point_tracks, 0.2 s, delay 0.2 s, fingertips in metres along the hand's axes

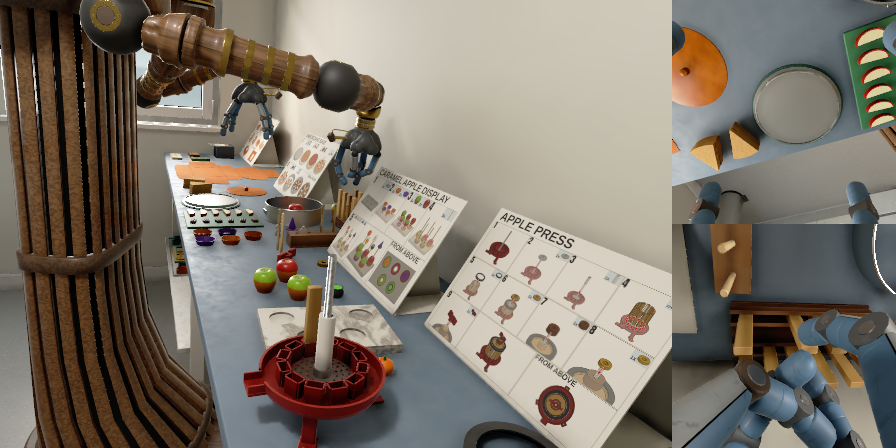R 57 -135 1521, -17 91 39, 33 -32 89, 0, tips 0 34 120, 30 0 179, 0 30 179, 18 0 148. L -336 -353 1797, -9 96 28, 72 25 -65, 195, tips 0 110 179, 110 0 179, 0 -110 179, -110 0 179. Base. Camera 479, 9 -96 -28
0: (359.9, 145.4, 1.475)
1: (351.8, 182.1, 1.512)
2: (353.6, 180.6, 1.530)
3 thumb: (0.000, 0.034, 0.120)
4 index: (0.030, 0.000, 0.179)
5 middle: (0.000, 0.030, 0.179)
6 ring: (0.018, 0.000, 0.148)
10: (248.4, 98.3, 1.764)
11: (264.8, 134.3, 1.728)
12: (231.0, 127.2, 1.867)
13 thumb: (0.000, 0.110, 0.179)
14 index: (0.110, 0.000, 0.179)
15 middle: (0.000, -0.110, 0.179)
16 ring: (-0.110, 0.000, 0.179)
base: (0.000, 0.000, 0.000)

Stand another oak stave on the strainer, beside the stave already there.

0: (363.3, 147.4, 1.513)
1: (356.1, 183.1, 1.553)
2: (358.3, 181.7, 1.570)
6 ring: (0.018, 0.000, 0.146)
